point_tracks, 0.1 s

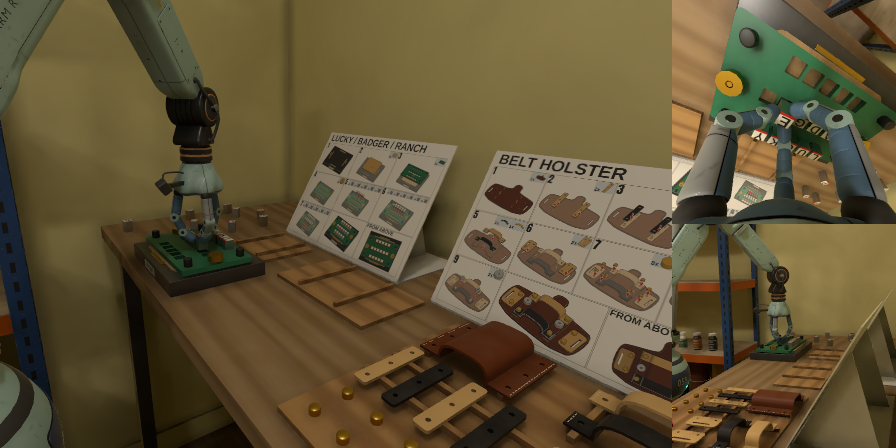R -273 23 852, -3 96 28, -60 -24 76, 17, tips 0 -14 146, 15 8 146, -15 9 146. Base. Camera 337, 3 -96 -27
0: (196.7, 175.8, 0.819)
1: (203.7, 236.7, 0.838)
2: (197.2, 232.1, 0.866)
3: (0.000, -0.014, 0.146)
4: (0.015, 0.008, 0.146)
5: (-0.015, 0.009, 0.146)
base: (0.000, 0.000, 0.000)

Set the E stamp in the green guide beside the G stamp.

0: (197.0, 176.9, 0.819)
1: (202.8, 236.8, 0.844)
2: (198.8, 234.1, 0.860)
3: (0.000, -0.008, 0.143)
4: (0.003, 0.003, 0.140)
5: (-0.003, 0.005, 0.140)
